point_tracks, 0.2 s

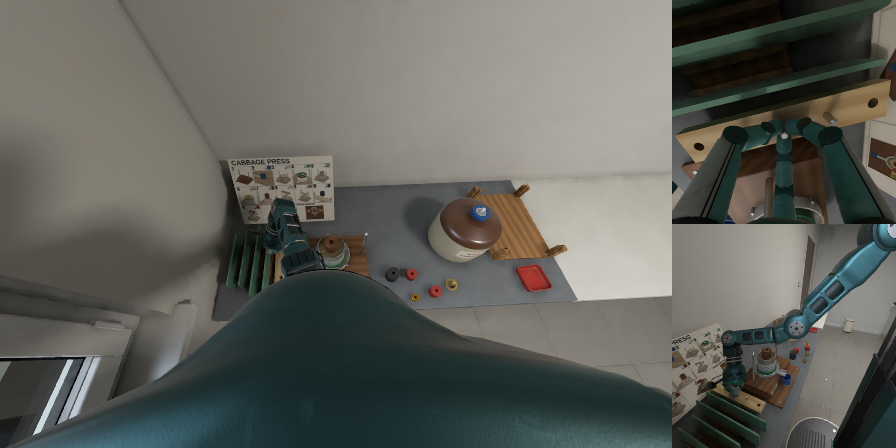R -224 94 915, -3 41 91, 64 -69 33, 4, tips 0 -10 152, 9 5 153, -10 6 152. Base. Camera 913, 0 -50 -87
0: (273.7, 235.7, 0.805)
1: (277.9, 248.3, 0.911)
2: (282.2, 243.9, 0.919)
3: (0.000, -0.010, 0.152)
4: (0.009, 0.005, 0.153)
5: (-0.010, 0.006, 0.152)
base: (0.000, 0.000, 0.000)

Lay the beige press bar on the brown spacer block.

0: (273.7, 235.5, 0.804)
1: (278.4, 247.8, 0.910)
2: (281.9, 244.2, 0.917)
3: (0.000, 0.002, 0.146)
4: (-0.007, -0.005, 0.142)
5: (0.005, -0.003, 0.142)
